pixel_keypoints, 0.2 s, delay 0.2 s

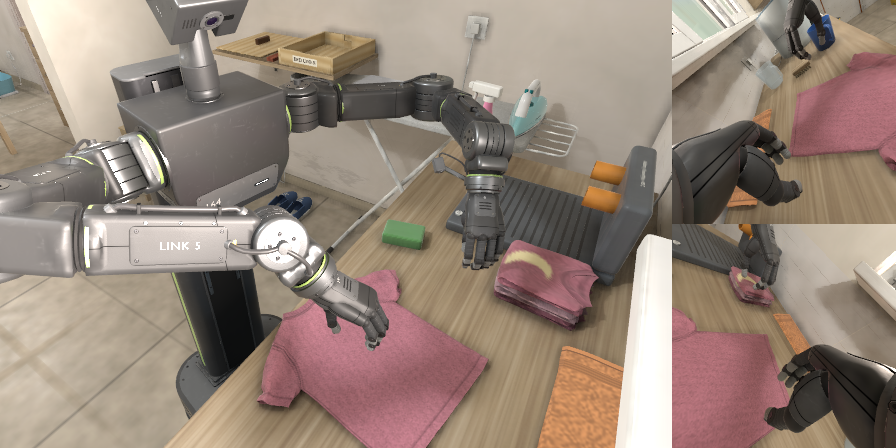R 25 153 602, 0 79 61, 100 6 -7, 35, tips 13 16 104, 18 63 105, 3 64 105, -11 64 102, -23 66 92. L 237 56 742, 0 79 62, 12 -61 78, 29, tips 13 -19 104, 18 -61 105, 3 -62 105, -11 -62 103, -23 -64 92. Base. Camera 647, 0 -79 -62

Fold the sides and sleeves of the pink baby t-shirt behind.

R527521620509609598539602616t500500500i500499500m500500500r500500500l500500500 L656498461640566462640591467t500496500i500502500m500502500r500502500l500502500 B500500500
